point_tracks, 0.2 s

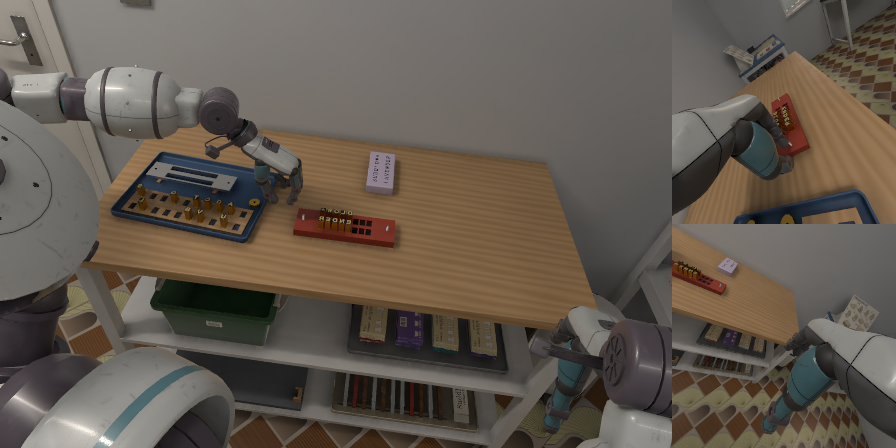R 318 216 662, -6 72 69, 43 -61 67, 119, tips 21 -13 152, 30 130 154, 6 130 155. L -130 -64 1124, 2 72 69, -100 -3 6, 7, tips 21 -38 153, 24 -77 155, 8 -54 93. Base. Camera 831, 6 -72 -69
0: (596.6, 327.3, 0.579)
1: (552.6, 418.2, 0.615)
2: (563.6, 337.3, 0.708)
3: (0.021, -0.013, 0.152)
4: (0.030, 0.130, 0.154)
5: (0.006, 0.130, 0.155)
10: (276.0, 155.9, 1.041)
11: (275.6, 196.5, 1.125)
12: (286.9, 196.8, 1.124)
13: (0.021, -0.038, 0.153)
14: (0.024, -0.077, 0.155)
15: (0.008, -0.054, 0.093)
base: (0.000, 0.000, 0.000)

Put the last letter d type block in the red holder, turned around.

0: (596.4, 327.2, 0.579)
1: (552.6, 418.2, 0.616)
2: (563.6, 337.4, 0.709)
10: (266.9, 153.8, 1.046)
11: (266.7, 194.2, 1.131)
12: (277.2, 196.6, 1.124)
14: (0.023, -0.077, 0.155)
15: (0.008, -0.055, 0.093)
